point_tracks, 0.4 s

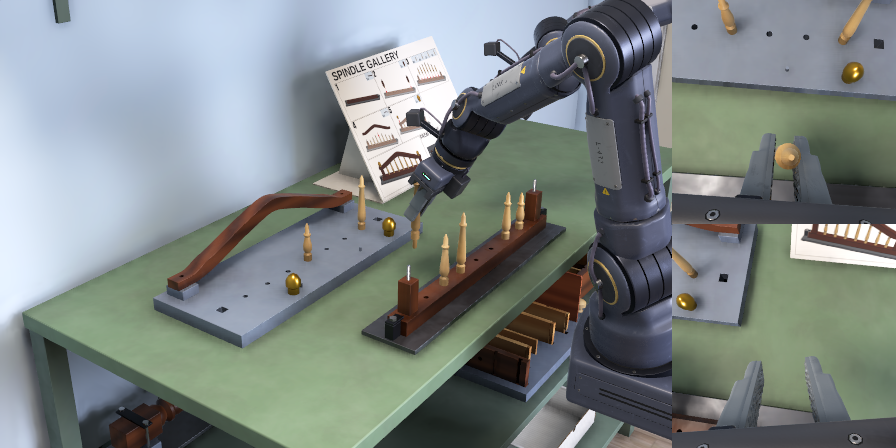R 288 -168 1654, -44 70 56, 43 -38 82, 33. L 135 -23 1472, -39 66 64, 61 -33 72, 13. Base. Camera 725, -1 -91 -42
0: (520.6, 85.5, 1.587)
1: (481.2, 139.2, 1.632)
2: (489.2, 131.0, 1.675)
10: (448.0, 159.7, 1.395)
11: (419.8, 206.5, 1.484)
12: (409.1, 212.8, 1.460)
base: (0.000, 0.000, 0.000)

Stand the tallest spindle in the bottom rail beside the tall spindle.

0: (520.5, 85.5, 1.587)
1: (481.1, 139.2, 1.632)
2: (489.1, 131.0, 1.675)
10: (503.3, 159.7, 1.398)
11: (470.4, 207.8, 1.482)
12: (464.5, 211.6, 1.468)
